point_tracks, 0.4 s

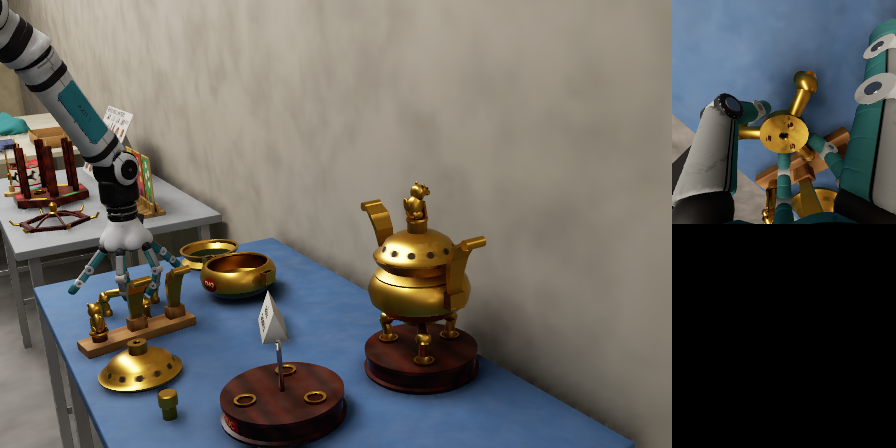R -422 131 1528, 6 96 28, 57 20 -80, 62, tips 0 -38 147, 113 -37 129, 23 32 147, -23 32 147, -112 -37 130. Base. Camera 587, -6 -96 -28
0: (124.2, 230.8, 1.495)
1: (125.3, 280.8, 1.561)
2: (139.2, 291.3, 1.495)
3: (0.000, -0.038, 0.147)
4: (0.113, -0.037, 0.129)
5: (0.023, 0.032, 0.147)
6: (-0.023, 0.032, 0.147)
7: (-0.112, -0.037, 0.130)
base: (0.000, 0.000, 0.000)

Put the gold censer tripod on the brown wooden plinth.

0: (124.2, 230.7, 1.495)
1: (127.2, 282.2, 1.552)
2: (137.2, 289.7, 1.505)
3: (0.000, -0.028, 0.145)
4: (0.112, -0.037, 0.130)
5: (0.017, 0.023, 0.145)
6: (-0.018, 0.025, 0.144)
7: (-0.112, -0.036, 0.130)
